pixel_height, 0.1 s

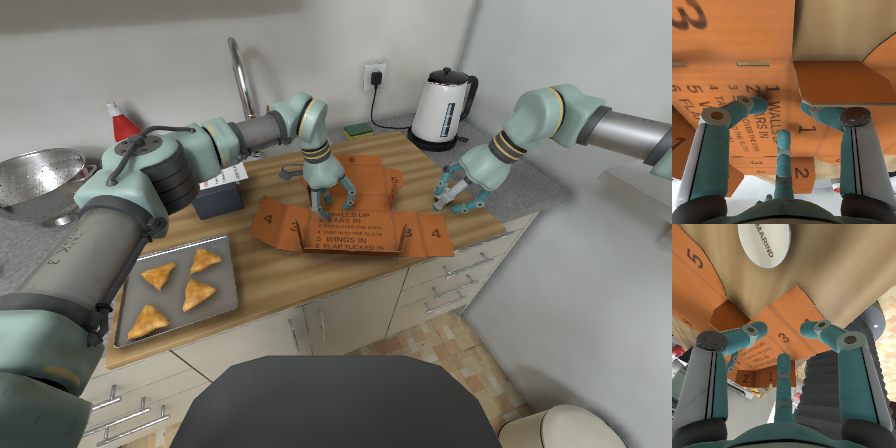R 248 417 459, -39 91 12, 18 20 -96, 44, tips 0 -30 147, 26 15 147, -26 15 147. L -7 474 506, 22 98 -1, -45 10 89, 44, tips 0 30 147, 26 -15 147, -26 -15 147. Base. Head 0 47. Camera 526, 0 73 68, 100 0 0

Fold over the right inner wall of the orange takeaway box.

R447216069500486500501t500500500i500500500m500500500 L332209040499500499514t500508503i513496503m500500499 B500500500 E499500
